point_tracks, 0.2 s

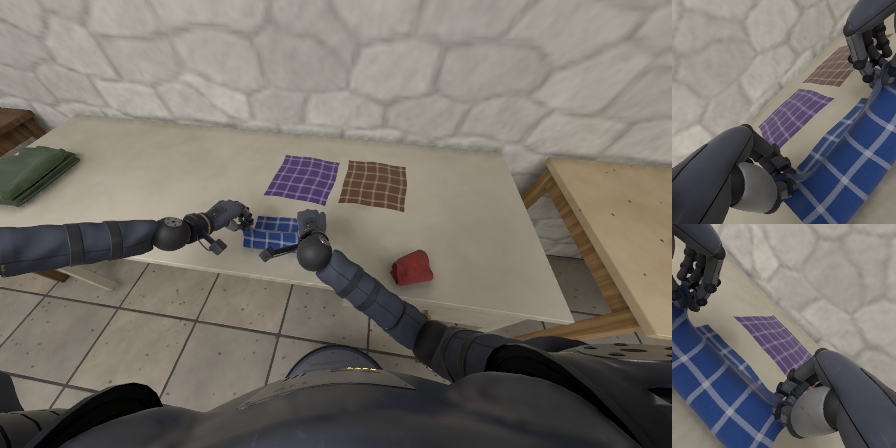R -85 23 673, -5 30 95, -16 -94 29, 0, tips 15 42 123, 21 53 126, 4 53 124, -13 49 121, -27 50 109. L -273 0 688, 14 33 93, -43 87 -24, 0, tips 16 -41 124, 21 -55 126, 4 -53 124, -13 -49 121, -27 -51 109. Base. Head -5 55. Camera 1453, 0 -57 -82
0: (303.2, 217.5, 0.558)
1: (307.0, 233.8, 0.670)
2: (306.2, 227.5, 0.676)
3: (0.015, 0.042, 0.123)
4: (0.021, 0.053, 0.126)
5: (0.004, 0.053, 0.124)
6: (-0.013, 0.049, 0.121)
7: (-0.027, 0.050, 0.109)
10: (222.4, 207.7, 0.576)
11: (244.4, 225.9, 0.686)
12: (247.8, 220.2, 0.691)
13: (0.016, -0.041, 0.124)
14: (0.021, -0.055, 0.126)
15: (0.004, -0.053, 0.124)
16: (-0.013, -0.049, 0.121)
17: (-0.027, -0.051, 0.109)
base: (0.000, 0.000, 0.000)
head: (-0.087, 0.959)

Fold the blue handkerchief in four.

0: (304.9, 210.4, 0.576)
1: (308.6, 229.7, 0.684)
2: (307.8, 223.6, 0.691)
3: (0.016, 0.050, 0.120)
4: (0.020, 0.046, 0.123)
6: (-0.013, 0.048, 0.121)
10: (227.8, 201.7, 0.594)
11: (247.1, 222.2, 0.701)
12: (250.6, 216.8, 0.707)
13: (0.017, -0.050, 0.120)
14: (0.020, -0.047, 0.124)
16: (-0.013, -0.048, 0.121)
17: (-0.027, -0.050, 0.109)
